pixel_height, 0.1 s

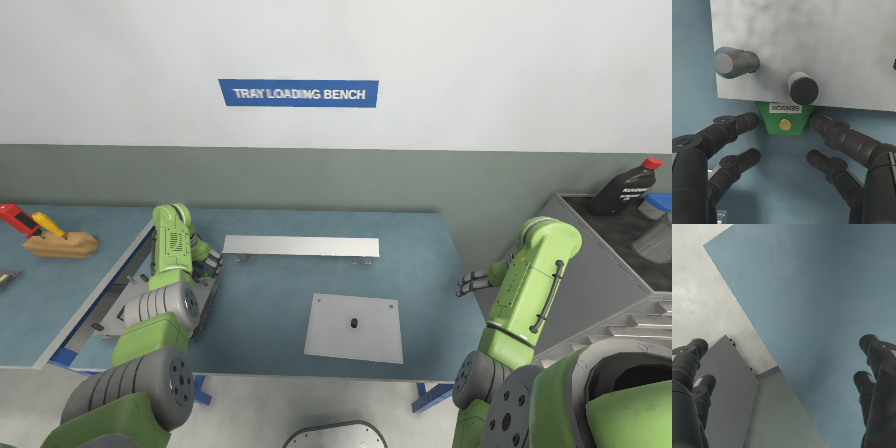R 417 611 312, 0 100 0, -88 0 47, 126, tips 18 -74 147, 18 74 147, -18 74 147, -18 -74 147. L -452 717 477, 0 100 0, -100 0 -2, 43, tips 18 30 146, 18 -29 146, -18 -29 146, -18 29 146. Base. Camera 749, 0 71 70, 100 0 0

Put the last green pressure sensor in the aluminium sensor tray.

R488299138t500500500i500500500m500500500r500500500 L207270025500500500502t500499501i500501501m500501501r500499501 B500500500
